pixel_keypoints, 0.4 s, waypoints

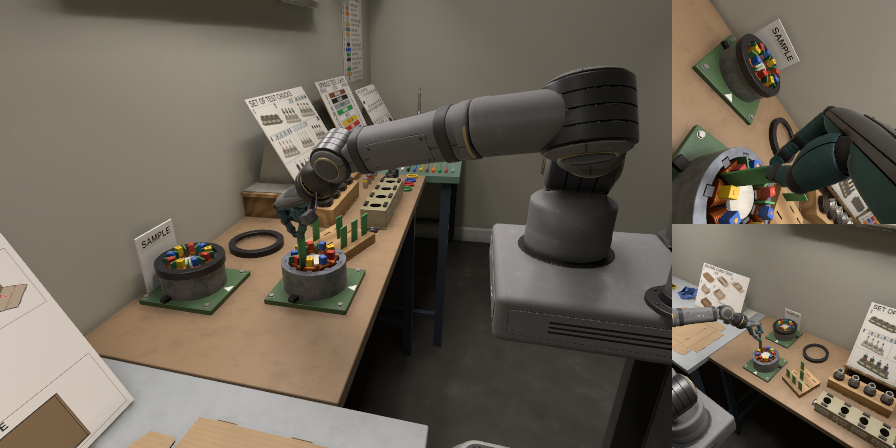R -73 16 775, 11 74 66, -84 -29 46, 0, tips 13 33 104, 14 44 105, 6 37 53. Base. Camera 1274, -5 -92 -38

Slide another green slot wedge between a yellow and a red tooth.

R450475525466549522458544522t501507498i501493497m500500500 B500500500
